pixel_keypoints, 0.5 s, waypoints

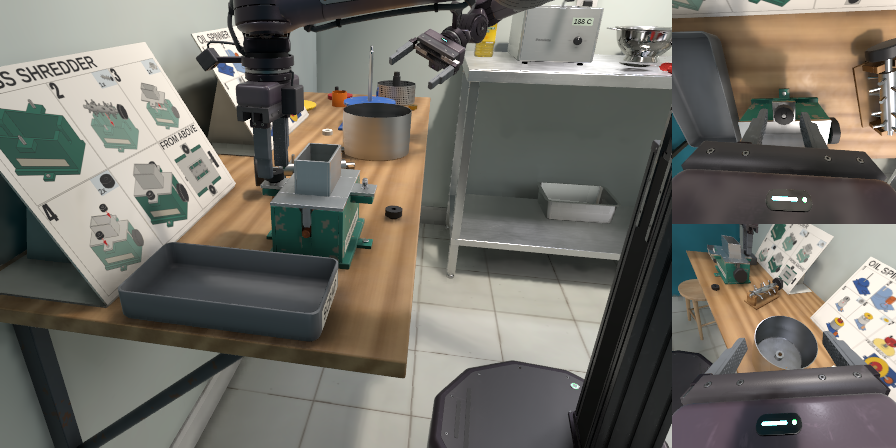R 179 -355 1133, -73 60 -33, -69 -60 42, 110. L -92 -89 717, 0 91 42, 30 -40 86, 46. Base. Camera 351, 1 -90 -43

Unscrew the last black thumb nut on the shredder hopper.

R609233500 L433298508447412507427433508 B500500500
